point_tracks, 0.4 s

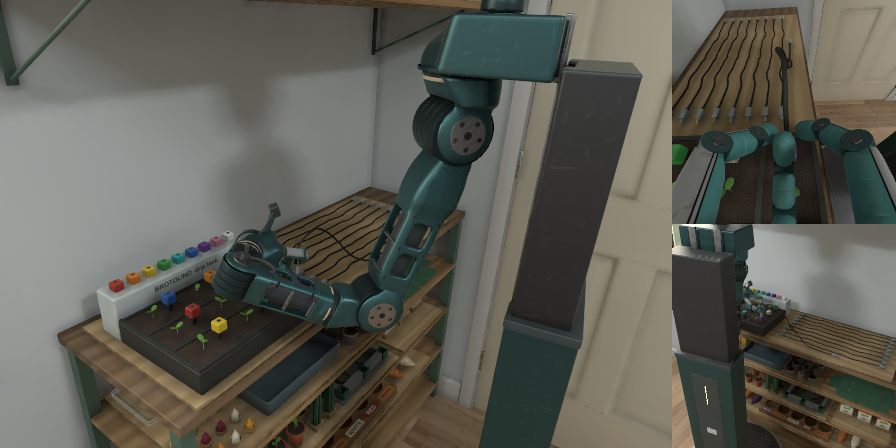R -96 80 1020, 47 19 86, 52 73 -45, 17, tips 0 -16 152, 19 11 152, 10 -6 132. Base. Camera 1476, 3 -91 -41
0: (256.7, 252.3, 0.917)
1: (286.8, 253.5, 1.029)
2: (294.9, 266.6, 1.012)
3: (0.000, -0.016, 0.152)
4: (0.019, 0.011, 0.152)
5: (0.010, -0.006, 0.132)
base: (0.000, 0.000, 0.000)

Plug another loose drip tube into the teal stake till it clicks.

0: (250.1, 215.0, 0.911)
1: (268.4, 235.5, 1.023)
2: (273.9, 248.8, 1.004)
3: (0.000, -0.017, 0.153)
